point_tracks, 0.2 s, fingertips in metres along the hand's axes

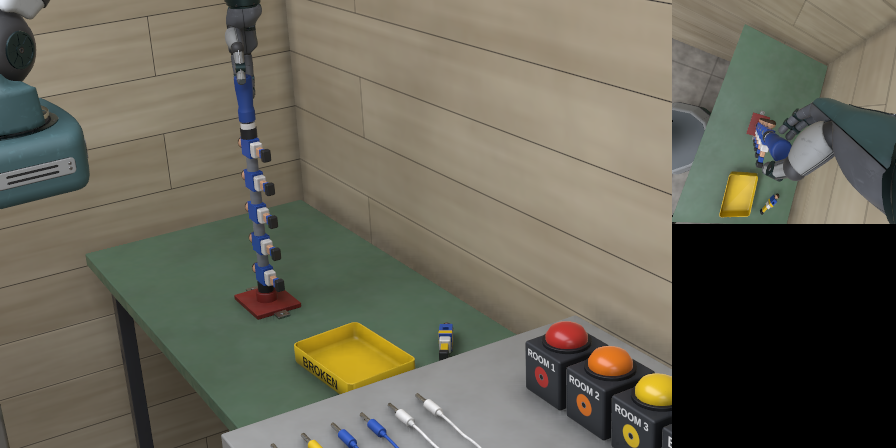R -162 -243 1955, 10 96 -27, 0 27 96, 51, tips 15 14 125, 21 80 125, 4 79 125. Base. Camera 1600, -8 -93 -37
0: (236.7, 21.4, 1.987)
1: (240.3, 75.9, 1.921)
2: (243.5, 91.7, 1.989)
3 thumb: (0.015, 0.014, 0.125)
4 index: (0.021, 0.080, 0.125)
5 middle: (0.004, 0.079, 0.125)
base: (0.000, 0.000, 0.000)

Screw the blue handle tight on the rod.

0: (216.5, 24.4, 1.976)
1: (248.1, 74.9, 1.923)
2: (235.4, 93.3, 1.984)
3 thumb: (0.016, 0.014, 0.124)
4 index: (0.021, 0.080, 0.126)
5 middle: (0.004, 0.080, 0.125)
